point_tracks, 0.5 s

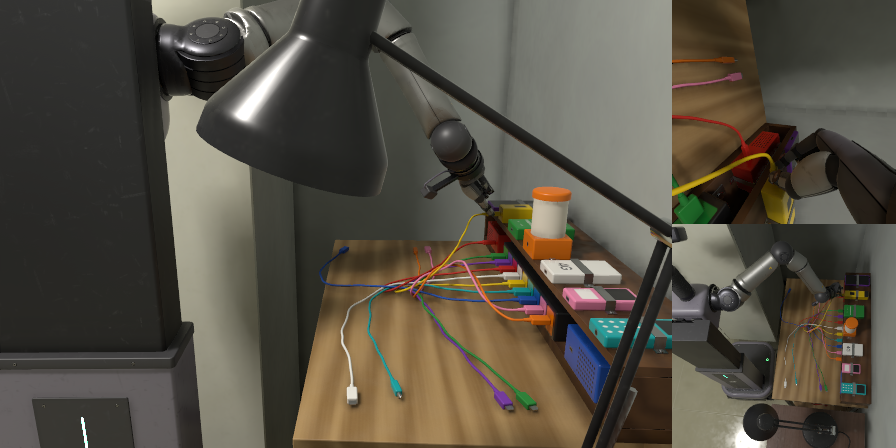R 300 -26 1090, 59 78 19, 6 -28 96, 0, tips 12 34 104, 14 48 106, 6 38 52, -8 36 46. Base. Camera 392, -1 -96 -28
0: (453.9, 160.9, 1.067)
1: (488.8, 211.3, 1.080)
2: (486.7, 208.7, 1.099)
3: (0.012, 0.034, 0.104)
4: (0.014, 0.048, 0.106)
5: (0.006, 0.038, 0.052)
6: (-0.008, 0.036, 0.046)
base: (0.000, 0.000, 0.000)

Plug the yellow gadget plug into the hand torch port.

0: (456.7, 161.1, 1.077)
1: (492.3, 211.5, 1.081)
2: (490.1, 209.8, 1.100)
3: (0.016, 0.057, 0.093)
4: (0.018, 0.023, 0.092)
5: (0.006, 0.039, 0.051)
6: (-0.009, 0.037, 0.046)
